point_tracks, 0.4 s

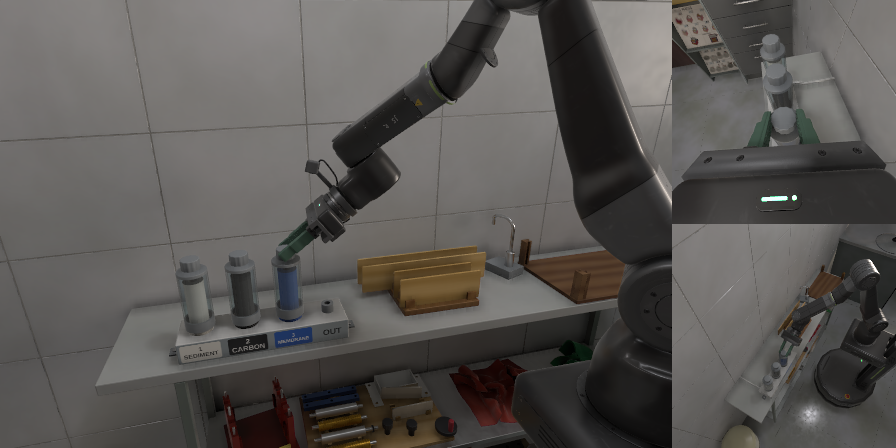R -96 49 773, -76 64 12, -12 -32 94, 34. Base. Camera 500, -3 -94 -34
0: (332.3, 208.3, 0.758)
1: (285.2, 254.2, 0.748)
2: (285.1, 243.5, 0.798)
base: (0.000, 0.000, 0.000)

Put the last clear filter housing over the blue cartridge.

0: (332.1, 208.9, 0.758)
1: (285.1, 257.7, 0.736)
2: (284.8, 241.4, 0.811)
